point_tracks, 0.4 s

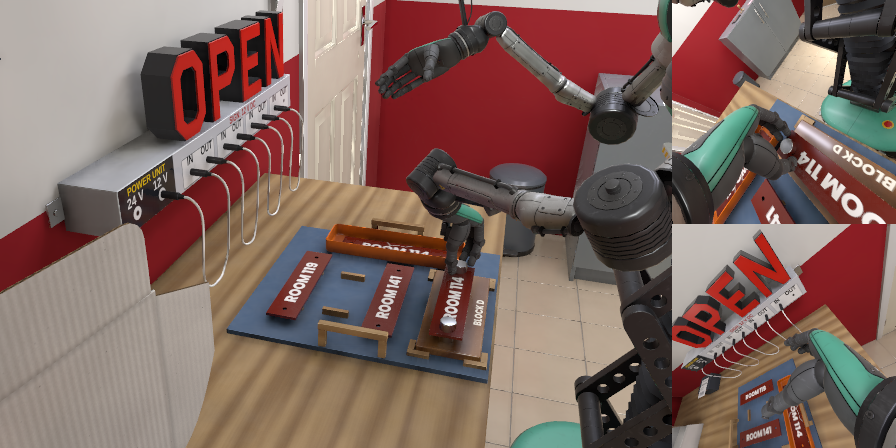R 137 -289 1274, -51 69 -51, -72 -2 69, 96, tips 15 -12 123, 21 106 124, 4 106 125, -13 107 122, -28 104 102. L 223 69 1134, -3 90 44, -66 31 -68, 33, tips 14 -22 125, 24 -71 125, 6 -71 125, -10 -41 60, -22 -41 54. Base. Camera 633, 2 -89 -45
0: (429.0, 46.7, 1.336)
1: (426.6, 75.3, 1.234)
2: (380.7, 83.0, 1.314)
3: (0.015, -0.012, 0.123)
4: (0.021, 0.106, 0.124)
5: (0.004, 0.106, 0.125)
6: (-0.013, 0.107, 0.122)
7: (-0.028, 0.104, 0.102)
10: (467.7, 200.3, 1.081)
11: (451.4, 266.8, 1.116)
12: (467.2, 256.2, 1.152)
13: (0.014, -0.022, 0.125)
14: (0.024, -0.071, 0.125)
15: (0.006, -0.071, 0.125)
16: (-0.010, -0.041, 0.060)
17: (-0.022, -0.041, 0.054)
base: (0.000, 0.000, 0.000)

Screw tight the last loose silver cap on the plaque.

0: (429.0, 46.7, 1.336)
1: (426.6, 75.3, 1.234)
2: (380.7, 83.0, 1.315)
10: (468.0, 199.4, 1.080)
11: (465.7, 268.1, 1.110)
12: (454.7, 252.9, 1.158)
13: (0.015, -0.022, 0.125)
15: (0.006, -0.072, 0.125)
16: (-0.010, -0.041, 0.063)
17: (-0.021, -0.039, 0.058)
